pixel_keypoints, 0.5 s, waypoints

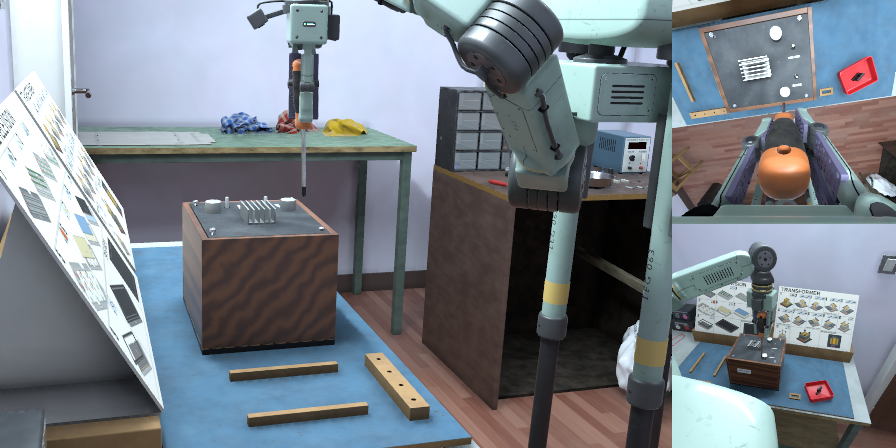R -46 -171 1195, -3 97 23, -13 -23 96, 29. Base. Camera 441, 4 -97 -24

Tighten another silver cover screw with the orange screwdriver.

R459201535463322552451321517 B500500500
